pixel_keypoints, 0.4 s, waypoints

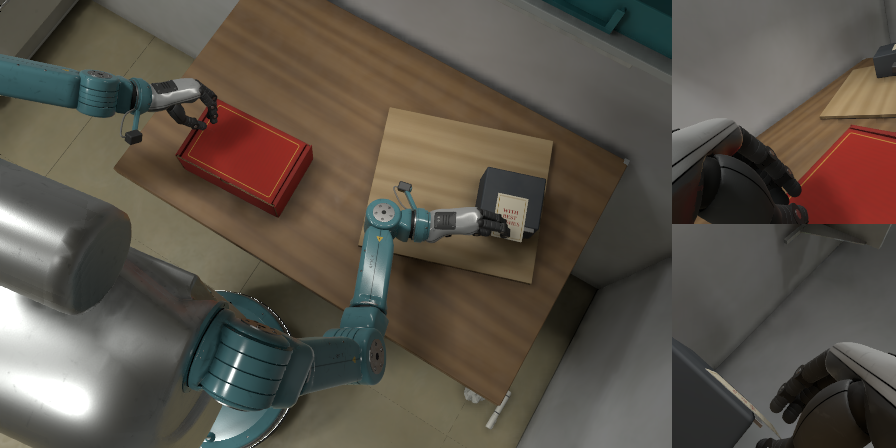R 305 12 1279, 79 25 57, 61 -16 -78, 26, tips 15 26 124, 21 67 126, 4 68 125. L -254 -202 1286, 35 40 85, -77 64 1, 8, tips 15 -35 124, 21 -58 125, 4 -58 126. Base. Camera 1328, 0 -27 -96

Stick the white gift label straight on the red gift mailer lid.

R618482502653508497665503506t500507500i500490500m500493500 L336291500364352500377337500t500500500i500500500m500500500 B500500500
